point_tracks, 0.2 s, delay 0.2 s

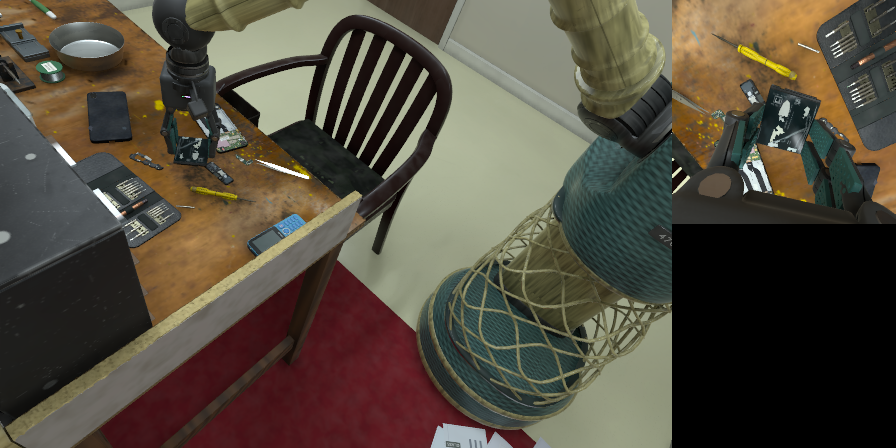R -268 -155 768, -22 61 76, -97 -6 -23, 58. Camera 616, 21 -61 -76
0: (188.3, 84.1, 0.677)
1: (213.5, 142.1, 0.777)
2: (169.7, 137.5, 0.759)

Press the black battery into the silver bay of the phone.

0: (202.7, 54.1, 0.738)
1: (222.5, 106.9, 0.846)
2: (186.0, 111.1, 0.814)
